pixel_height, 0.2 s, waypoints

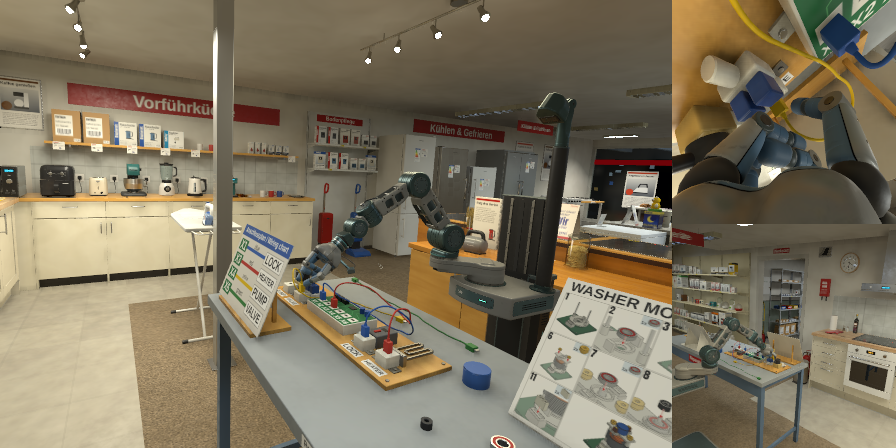R -91 384 1258, -66 66 -36, -56 -75 -36, 0, tips 0 24 126, 26 0 157, 0 -18 90, -26 0 158. Base. Camera 467, 1 15 99, 100 -5 0

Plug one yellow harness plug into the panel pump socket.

R305278085t500504495i500500500m500496502r500500500 B500500500
